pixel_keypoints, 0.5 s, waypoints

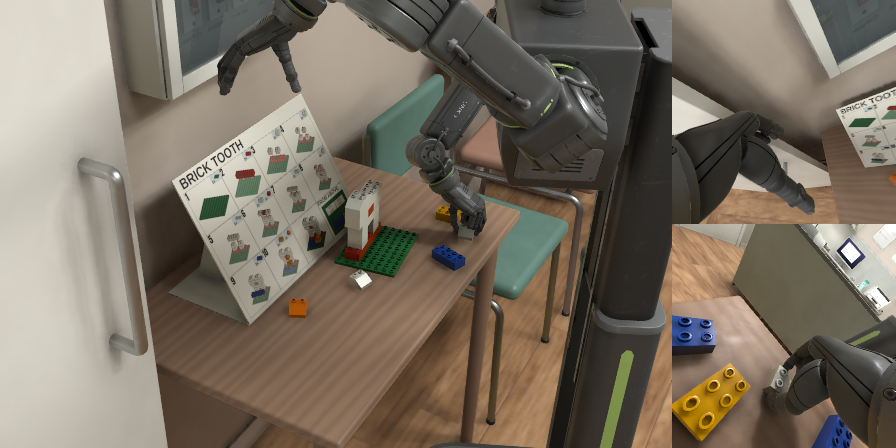R 277 12 1884, 0 84 55, 95 17 -25, 17, tips 13 18 104, 13 60 105, 5 37 57, -8 34 51, -18 34 46. L -108 -201 1288, 0 84 55, 100 5 -7, 81, tips 13 10 103, 18 -89 104, 3 -90 105, -11 -90 102, -24 -88 86. Base. Camera 1058, 0 -84 -55

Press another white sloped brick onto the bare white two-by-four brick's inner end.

R633430498622502497633504499t500505499i500495499m500500503r500500503l500499503 L421171500 B500500500
